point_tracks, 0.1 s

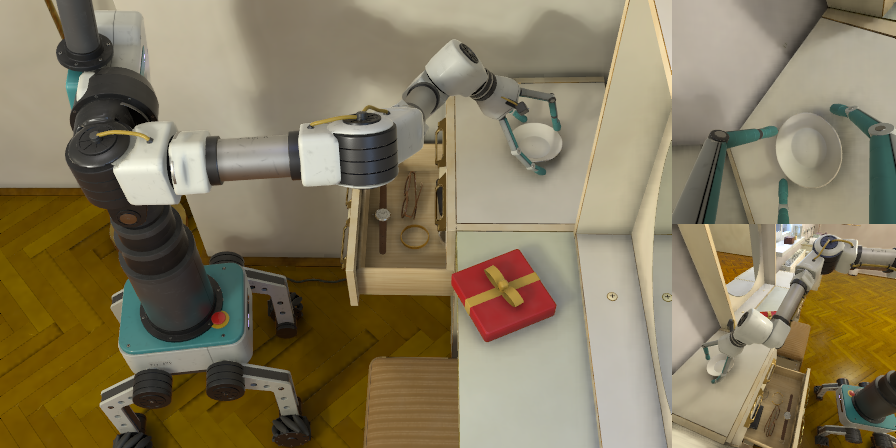R 429 -185 1674, 73 35 58, -67 52 53, 110, tips 0 -18 199, 74 42 199, -72 40 199. Camera 1566, -9 -61 -79
0: (511.0, 105.8, 1.604)
1: (573.7, 112.3, 1.640)
2: (521.8, 149.4, 1.709)
3: (0.000, -0.018, 0.199)
4: (0.074, 0.042, 0.199)
5: (-0.072, 0.040, 0.199)

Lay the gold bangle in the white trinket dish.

0: (511.0, 105.9, 1.604)
1: (574.9, 111.6, 1.638)
2: (520.7, 150.3, 1.711)
3: (0.000, -0.017, 0.199)
4: (0.076, 0.043, 0.199)
5: (-0.076, 0.044, 0.200)
